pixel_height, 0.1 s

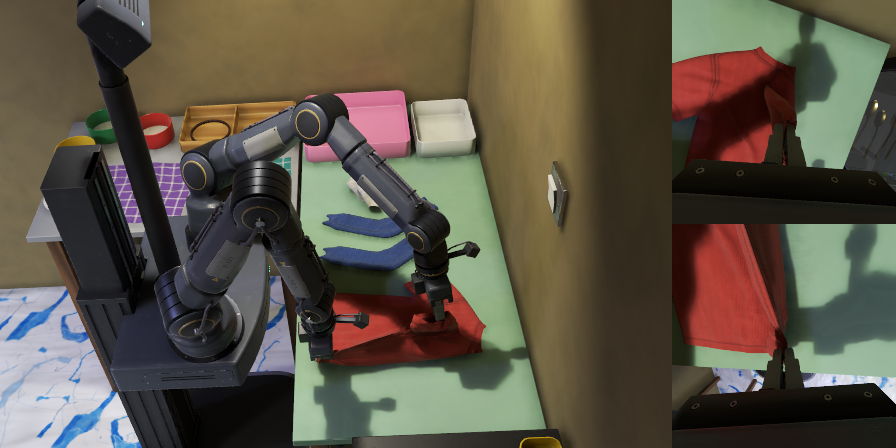R -102 1299 990, 0 98 19, 3 19 -98, 3. L 147 1241 1039, 12 99 -10, 16 -12 -98, 3. Base. Camera 1368, -4 68 73, 100 6 0

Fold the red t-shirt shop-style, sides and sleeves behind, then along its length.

R321354074497500500499 L442317142500507494501 B500500500
